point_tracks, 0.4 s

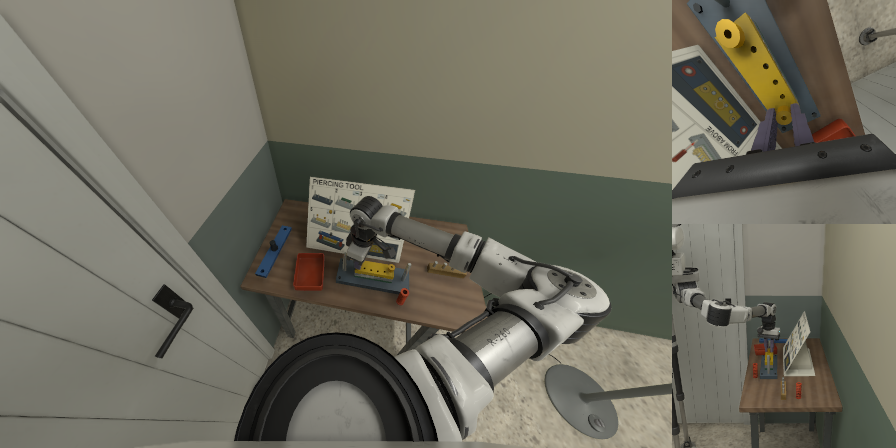R 76 120 726, 0 66 75, -47 66 -58, 20. Base. Head 0 49. Camera 712, 0 -66 -75
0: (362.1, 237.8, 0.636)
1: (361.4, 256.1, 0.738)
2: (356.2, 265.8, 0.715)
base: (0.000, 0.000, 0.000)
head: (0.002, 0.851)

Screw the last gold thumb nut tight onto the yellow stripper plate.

0: (362.1, 237.8, 0.636)
1: (362.3, 254.4, 0.742)
2: (355.2, 267.7, 0.710)
